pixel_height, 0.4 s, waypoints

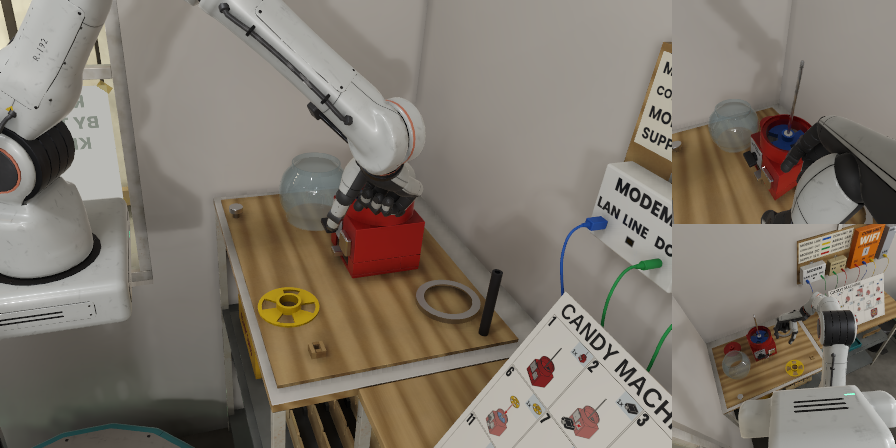R 48 509 908, -36 90 25, 57 0 82, 39, tips 21 25 177, 22 108 178, 9 62 106, -14 57 94, -30 56 84. Base. Camera 701, 3 51 86, 100 -5 0

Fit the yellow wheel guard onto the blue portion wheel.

R316262103499449499501t500500500i499501500m500500500r500500500l500500500 B500500500
